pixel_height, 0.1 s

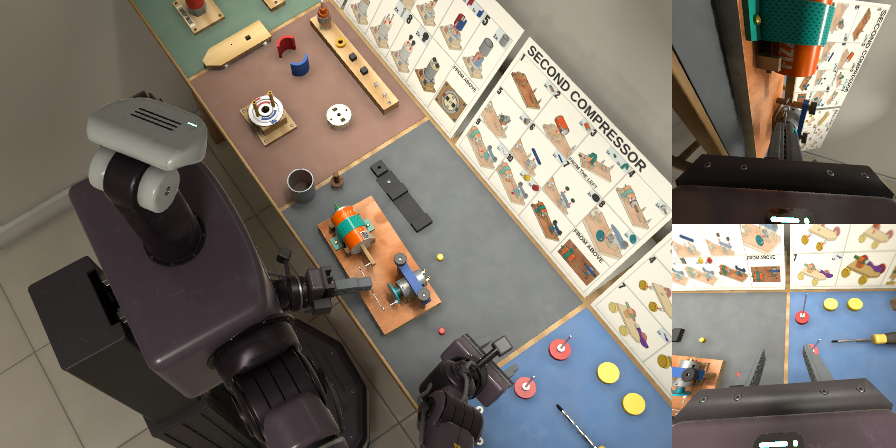R 192 1370 322, 49 77 41, 64 0 -77, 54. L -40 1461 490, 95 25 20, 23 -97 13, 1. Base. Camera 1516, -6 92 39, 100 7 0

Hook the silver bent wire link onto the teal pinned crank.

R497355146 L366282051500505500499 B500500500
